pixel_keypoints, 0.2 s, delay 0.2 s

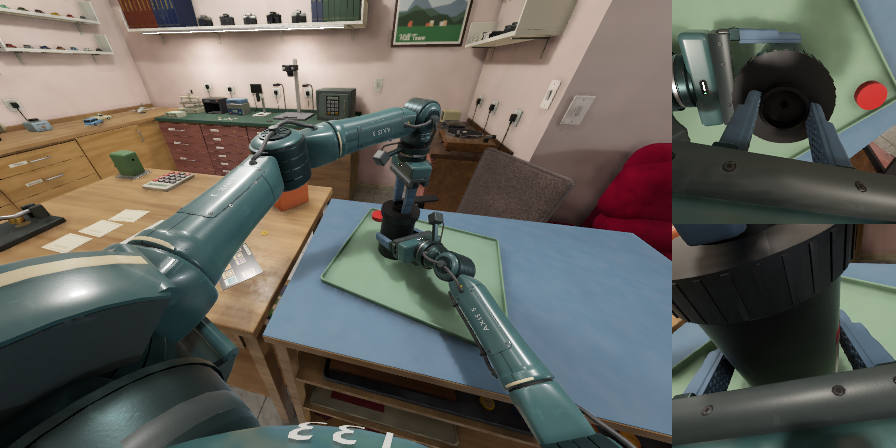R 168 26 645, -36 -31 88, 93 -21 30, 87. L 171 -53 581, -1 81 59, -18 -58 80, 44. Base. Camera 1320, 0 -81 -58

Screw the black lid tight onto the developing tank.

R586538500542517502571506498 L574402500564461494564477509 B500500500
